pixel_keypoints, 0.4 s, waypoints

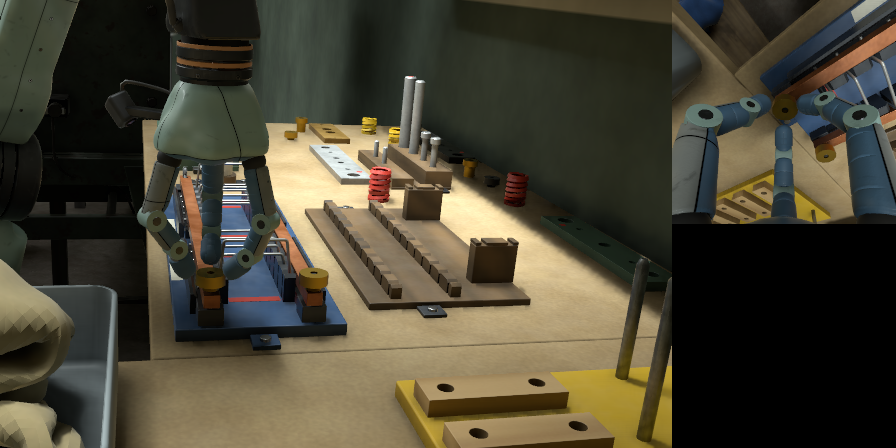R -106 28 675, -7 95 30, 79 -13 59, 28, tips 0 -22 147, 19 11 146, -19 11 146. Base. Camera 304, 7 -95 -30

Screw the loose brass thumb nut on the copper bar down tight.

R377352504368578487380546519t500501500i500500500m500500500 B500500500
